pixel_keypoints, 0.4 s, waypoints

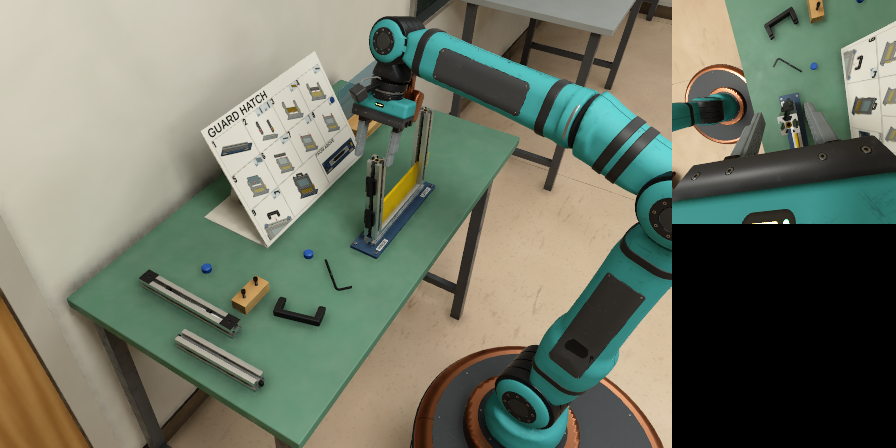R 76 -138 1191, -17 88 45, -84 -36 39, 56. Camera 977, 0 -73 -68

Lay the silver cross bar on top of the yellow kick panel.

R488393443507485457468481435
